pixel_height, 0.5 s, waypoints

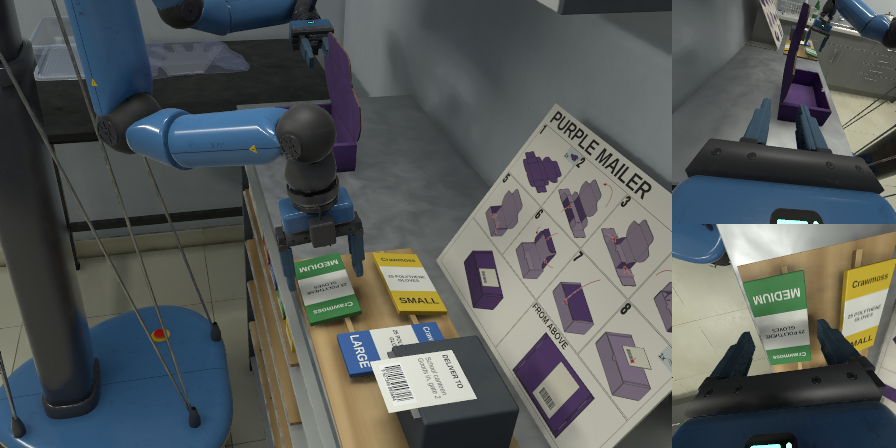R 7 589 769, 13 99 3, 97 -13 22, 88. L -13 512 1441, 25 26 -93, -97 2 -26, 36. Base. Camera 637, 2 55 84, 100 -4 0

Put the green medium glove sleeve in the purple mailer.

R324281029500500500496 L320058125500500500500 B500500500
